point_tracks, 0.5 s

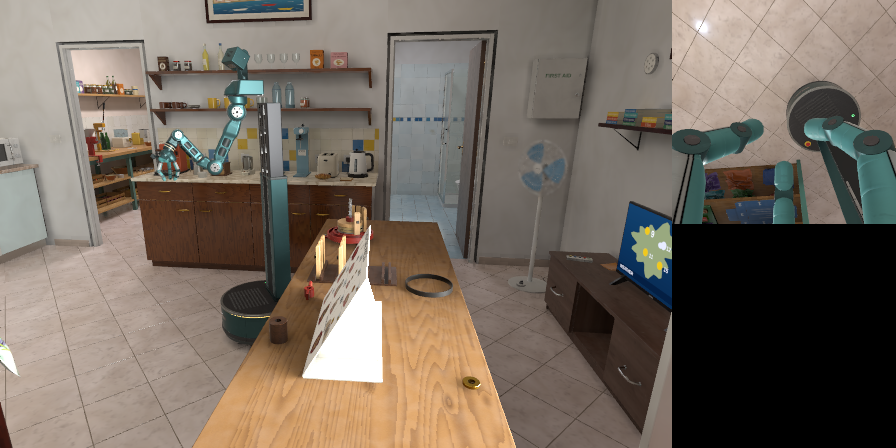R -945 -262 2368, 0 96 27, 68 -20 70, 44, tips 0 -30 152, 26 15 153, -26 15 152. Base. Camera 635, 0 -96 -28
0: (166.4, 155.7, 2.335)
1: (163.3, 177.6, 2.345)
2: (174.2, 176.2, 2.390)
3: (0.000, -0.030, 0.152)
4: (0.026, 0.015, 0.153)
5: (-0.026, 0.015, 0.152)
base: (0.000, 0.000, 0.000)

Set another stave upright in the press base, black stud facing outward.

0: (166.6, 155.5, 2.335)
1: (163.5, 177.5, 2.345)
2: (174.4, 176.1, 2.391)
4: (0.027, 0.015, 0.153)
base: (0.075, 0.002, 0.049)
